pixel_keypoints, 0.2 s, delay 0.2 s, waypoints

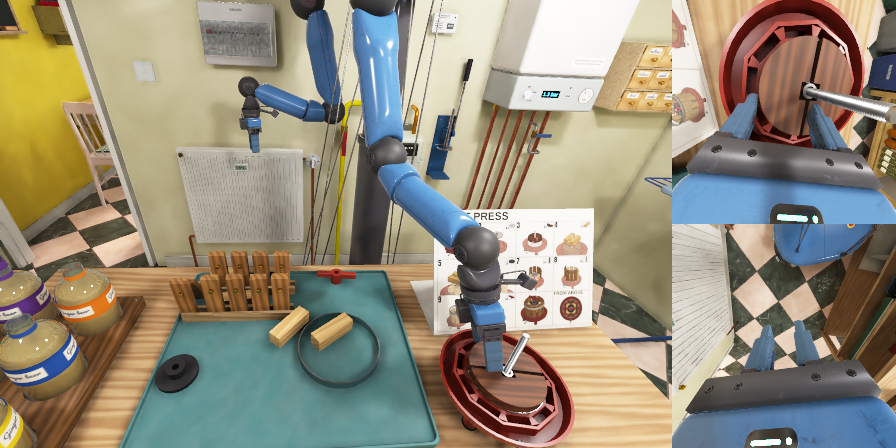R -323 -302 1246, -5 85 53, 41 50 -76, 30. L 298 248 620, 23 93 30, -12 33 -94, 71. Base. Camera 617, 5 -85 -53

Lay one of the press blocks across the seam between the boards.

R415339500417382500420388500 L643606499657709499641661499
